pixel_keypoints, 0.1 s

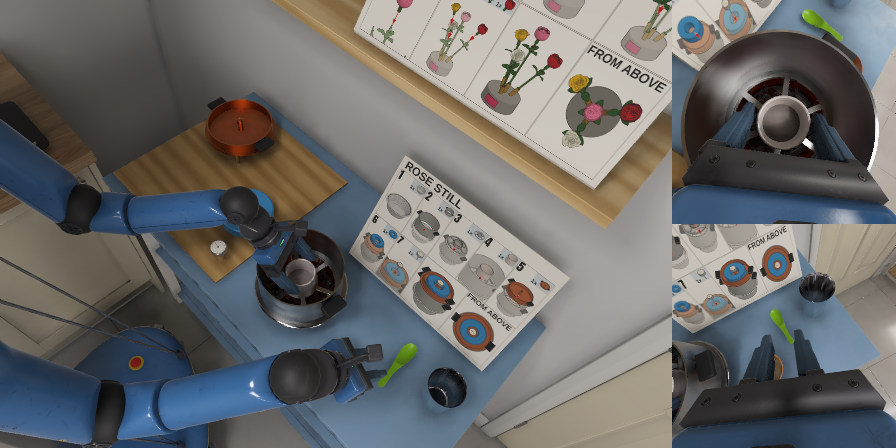R 68 262 871, 57 17 80, 43 77 -47, 30. L -79 107 1042, 48 64 60, -36 77 -53, 80. Base. Camera 1050, 6 -55 -83

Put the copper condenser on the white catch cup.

R499717500 L433521500 B500500500
